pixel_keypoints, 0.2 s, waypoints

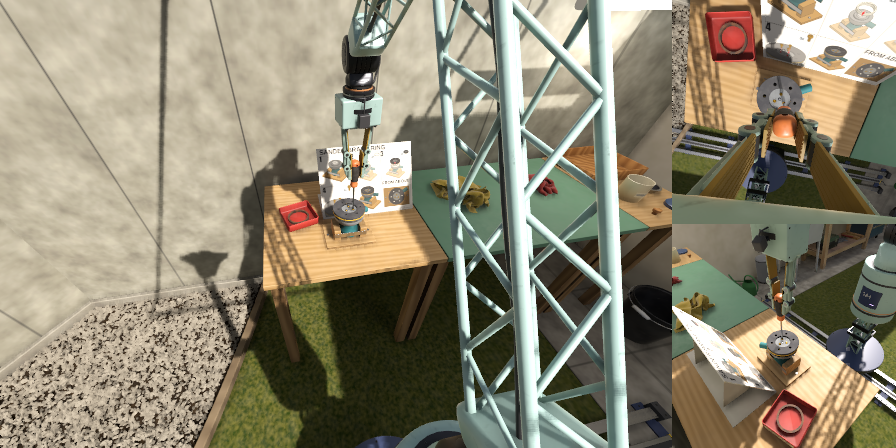R 65 -181 904, 1 74 67, 96 -19 20, 31. Base. Camera 778, 0 -74 -67

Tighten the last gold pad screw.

R519370502516419514521422491 B500500500
